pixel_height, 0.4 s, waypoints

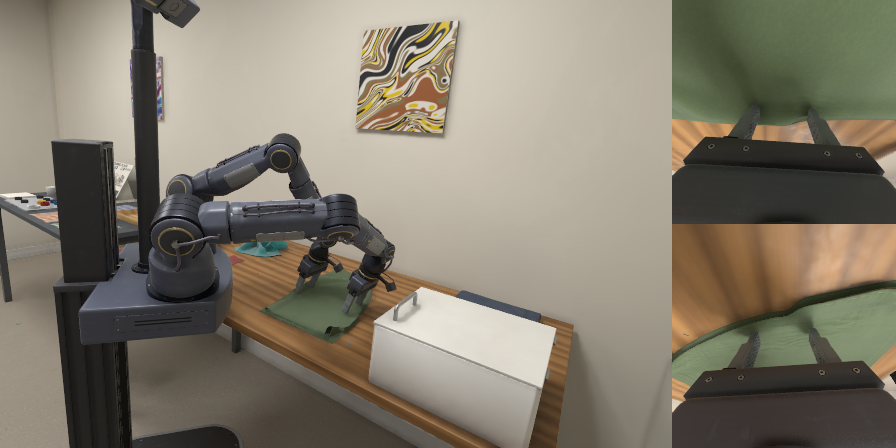R 97 523 1101, -28 94 19, -58 0 -82, 70. L -68 522 1220, -28 94 20, -58 0 -82, 69. Base. Camera 550, 2 23 97, 100 -8 0

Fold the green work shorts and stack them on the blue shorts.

R351307019500500500500 L304288018 B500500500
